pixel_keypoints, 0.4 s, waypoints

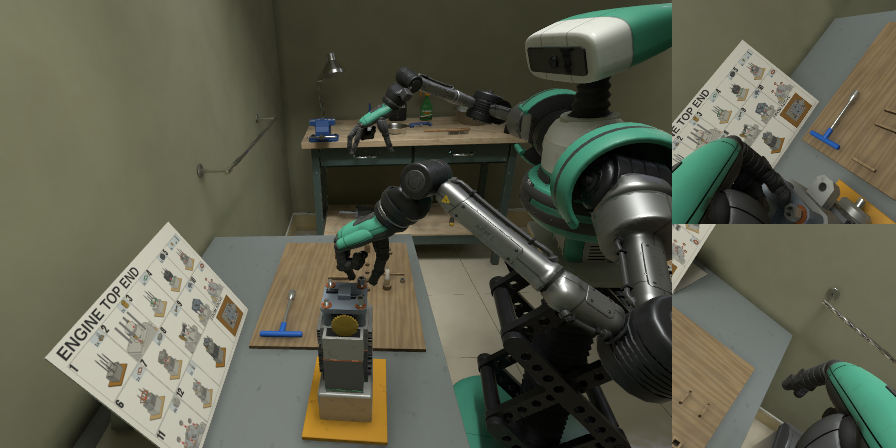R 106 -220 1166, 3 90 43, -100 1 5, 96, tips 15 -13 123, 23 104 125, 6 106 125, -10 40 66, -22 39 59. L 45 89 678, 4 90 44, 90 16 -41, 12, tips 15 -27 124, 15 -67 126, 7 -42 71, -10 -40 65, -22 -41 58. Base. Camera 646, -4 -90 -44

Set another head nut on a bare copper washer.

Rt500500500i500501500r500500500l501500499 L524469491536568490516561494t500500500i500500500m499499502r500500502l501502502 B500500500
